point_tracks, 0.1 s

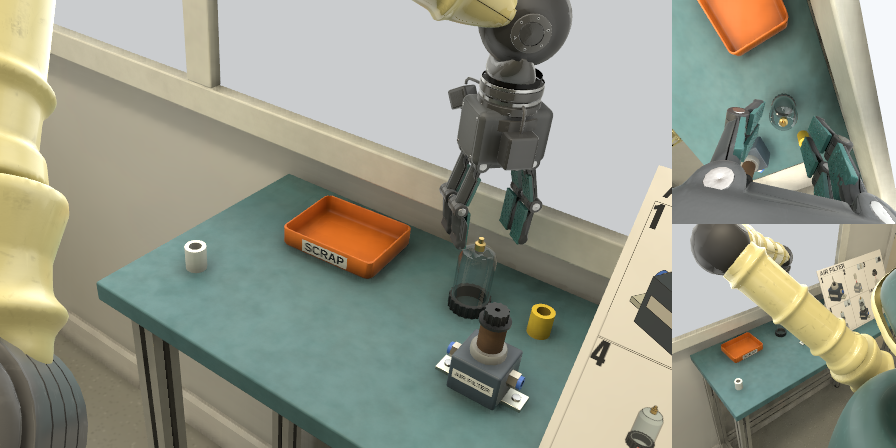R 169 -1 812, -5 84 54, 98 -7 20, 59. Camera 1353, 5 -84 -54
0: (503.0, 125.0, 0.747)
1: (451.1, 224.4, 0.804)
2: (516.8, 219.3, 0.820)

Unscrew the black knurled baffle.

0: (509.5, 118.2, 0.719)
1: (459.5, 213.5, 0.791)
2: (518.8, 224.7, 0.778)
